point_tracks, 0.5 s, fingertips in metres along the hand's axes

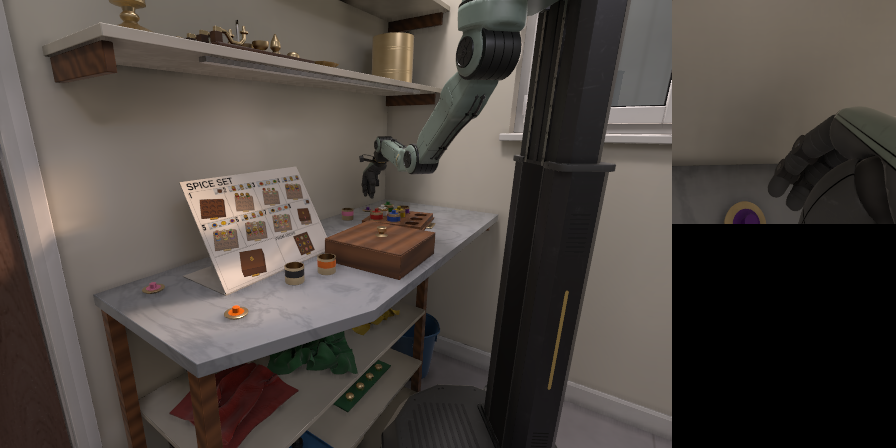R 159 -142 1686, 1 97 26, -22 -25 94, 32, tips 19 31 148, 31 82 150, 8 82 149, -14 49 79. Base. Camera 402, 0 -96 -27
0: (369.3, 167.1, 1.655)
1: (370.6, 193.7, 1.661)
2: (367.1, 191.9, 1.710)
3 thumb: (0.019, 0.031, 0.148)
4 index: (0.031, 0.082, 0.150)
5 middle: (0.008, 0.082, 0.149)
6 ring: (-0.014, 0.049, 0.079)
base: (0.000, 0.000, 0.000)

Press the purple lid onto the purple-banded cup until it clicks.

0: (367.5, 172.6, 1.674)
1: (368.8, 198.9, 1.682)
2: (365.3, 196.8, 1.731)
5 middle: (0.008, 0.081, 0.149)
